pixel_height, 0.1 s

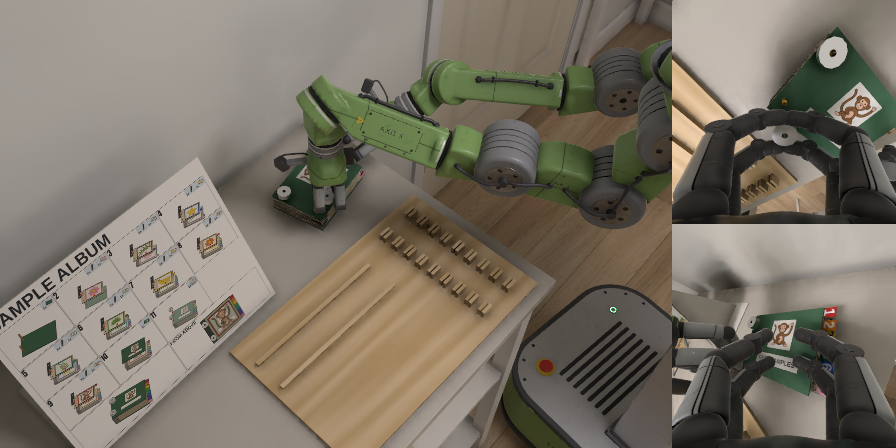R -9 1166 1031, -81 54 -23, 17 60 78, 22, tips 18 -19 147, 18 19 146, -18 18 146, -18 -19 146. L -31 1174 922, 0 100 -1, -15 0 99, 0, tips 18 7 130, 18 -4 130, -18 -6 131, -18 6 131. Base. Camera 1236, -1 80 59, 100 1 0

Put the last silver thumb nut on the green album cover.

R338156063500500499499t500500500i500500500m500519504r500500500 L325200062500500500501t500497498i500505497m500507496r500493496 B500500500
